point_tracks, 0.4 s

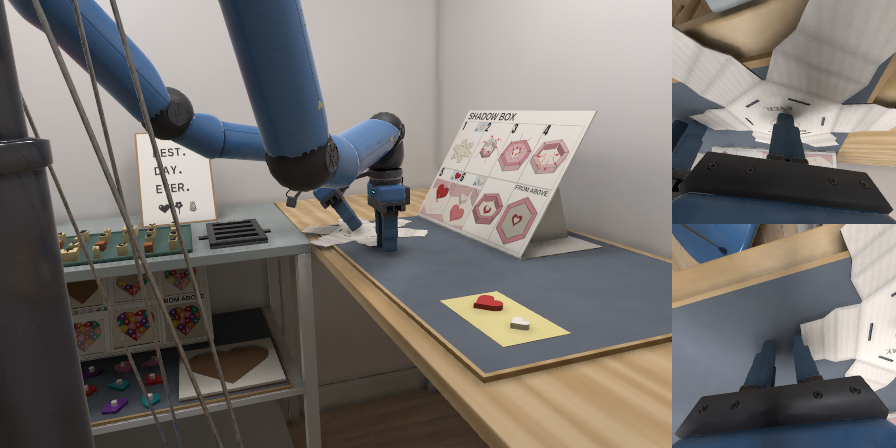R 103 39 1025, 5 97 23, -23 -21 95, 27. L 44 0 1190, 61 79 11, 13 -24 96, 0. Base. Camera 307, -4 -97 -23
0: (384.4, 183.7, 0.997)
1: (389.6, 245.2, 1.003)
2: (382.0, 239.3, 1.048)
10: (322.8, 182.4, 1.176)
11: (354.1, 221.9, 1.200)
12: (353.3, 224.0, 1.180)
base: (0.000, 0.000, 0.000)

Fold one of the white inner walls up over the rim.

0: (382.2, 170.8, 1.008)
1: (387.4, 231.8, 1.013)
2: (379.8, 226.3, 1.059)
10: (323.3, 185.3, 1.178)
11: (354.5, 224.9, 1.201)
12: (353.7, 227.0, 1.182)
